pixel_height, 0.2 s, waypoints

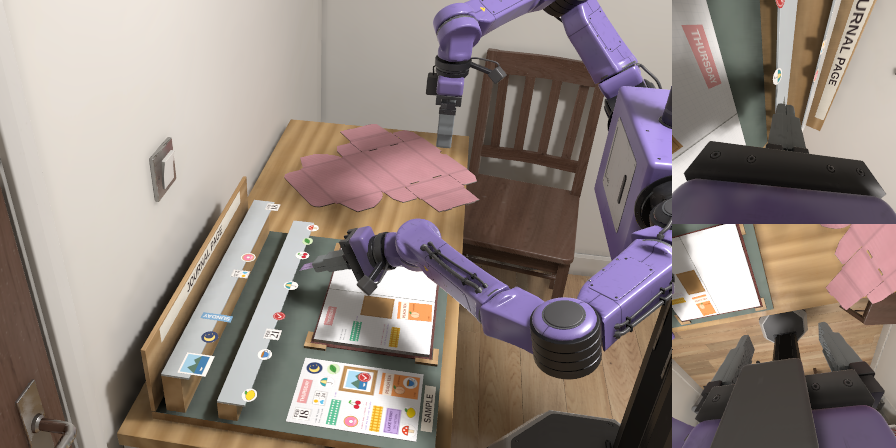R 233 634 1316, 0 100 0, 18 0 98, 94. L -12 817 1104, -82 46 34, -42 -89 19, 0. Base. Camera 919, 1 55 84, 100 -2 0

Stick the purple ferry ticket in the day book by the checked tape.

R444129285 L338271104495531489501 B500500500
